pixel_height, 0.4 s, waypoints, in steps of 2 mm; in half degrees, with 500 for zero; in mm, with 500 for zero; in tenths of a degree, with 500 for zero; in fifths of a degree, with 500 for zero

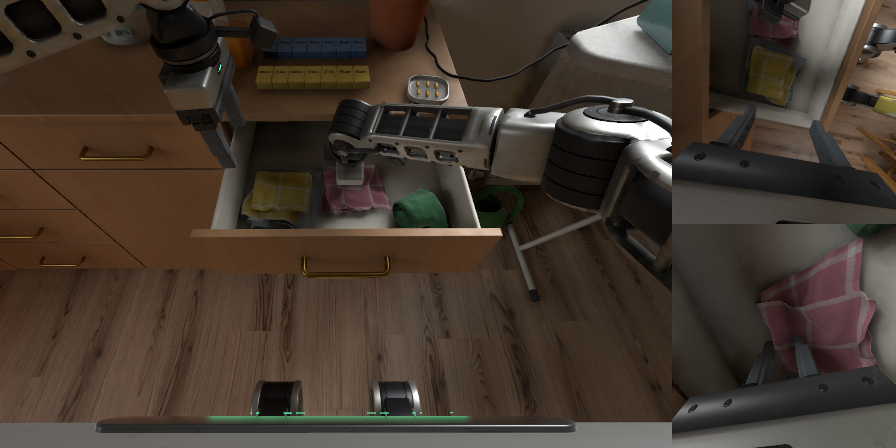R 23 504 455, 0 91 41, 1 41 -91, 27. L -152 327 359, 9 100 1, 1 1 -100, 76. Base. Head 0 57. Camera 1197, 0 84 54, 100 0 0

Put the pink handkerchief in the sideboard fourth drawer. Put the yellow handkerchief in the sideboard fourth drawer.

R346170347501500500508 E500500
